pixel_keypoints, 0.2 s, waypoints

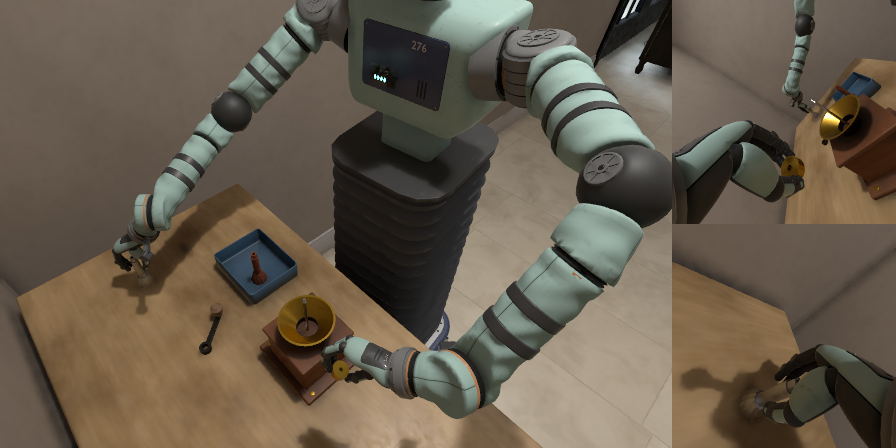R -477 101 987, 1 70 71, -99 -7 9, 28, tips 13 20 104, 20 60 106, 5 61 105. L 7 228 643, -44 58 68, 78 63 -3, 20, tips 13 -22 104, 20 -55 105, 5 -54 105. Base. Camera 1653, -1 -70 -72

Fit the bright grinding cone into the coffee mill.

R284515509314567508292564508t500498500i501500500m500500499 L543671500509722500498708499t502481494i498513495m501507497 B500500500
